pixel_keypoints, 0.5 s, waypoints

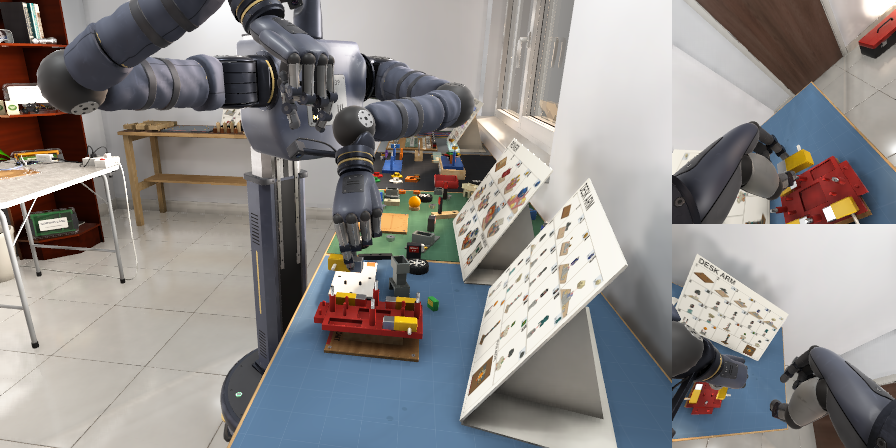R -40 -143 630, 1 94 33, 83 18 -53, 16, tips 15 25 124, 15 69 126, 6 44 74, -10 40 66, -22 39 59. L 26 55 742, 11 94 32, 11 -33 94, 6, tips 15 -33 124, 17 -62 126, 7 -46 62, -10 -43 55, -22 -42 50. Base. Camera 1216, 0 -94 -33

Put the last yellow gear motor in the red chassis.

R468203500459343502482346498t500500500i500500500m500500500l500500500 L506513531513609525513617533t502486496i501516495m500500501r500501501l500500500 B500500500
